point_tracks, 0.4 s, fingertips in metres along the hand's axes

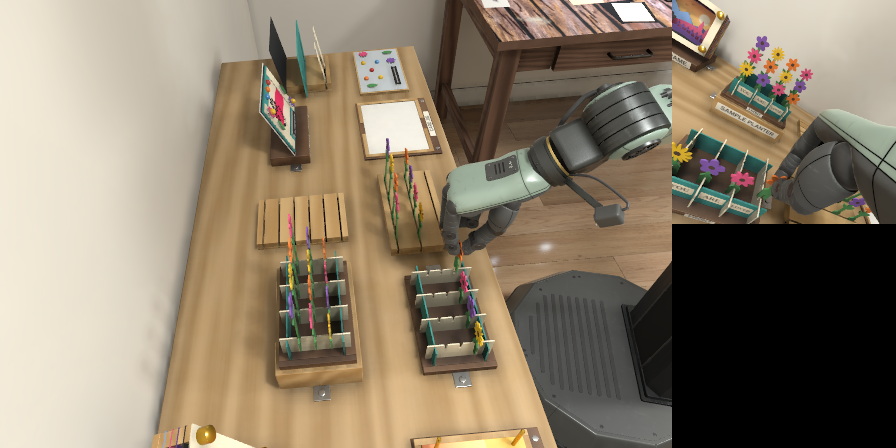R 185 32 692, -7 66 75, -99 -15 4, 0, tips 19 49 148, 23 64 150, 8 54 76, -13 52 68. Base. Camera 658, -6 -66 -75
0: (485.3, 186.3, 0.602)
1: (467.0, 245.4, 0.692)
2: (453.5, 243.4, 0.693)
3 thumb: (0.019, 0.049, 0.148)
4 index: (0.023, 0.064, 0.150)
5 middle: (0.008, 0.054, 0.076)
6 ring: (-0.013, 0.052, 0.068)
base: (0.000, 0.000, 0.000)

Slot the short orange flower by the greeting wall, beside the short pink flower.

0: (483.2, 195.3, 0.615)
1: (465.4, 252.2, 0.705)
2: (452.1, 250.2, 0.705)
3 thumb: (0.021, 0.063, 0.143)
4 index: (0.025, 0.050, 0.145)
